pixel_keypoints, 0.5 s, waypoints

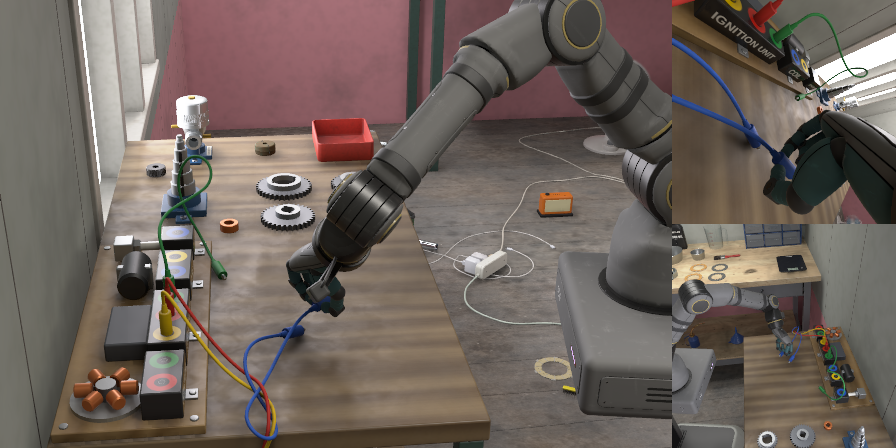R -18 102 1191, 18 78 60, -68 -34 65, 3, tips 15 26 90, 15 49 91, 6 36 55. Camera 645, 0 -90 -43

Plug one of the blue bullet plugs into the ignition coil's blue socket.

R472441508464580494455569492t500504499i501496498m500501498
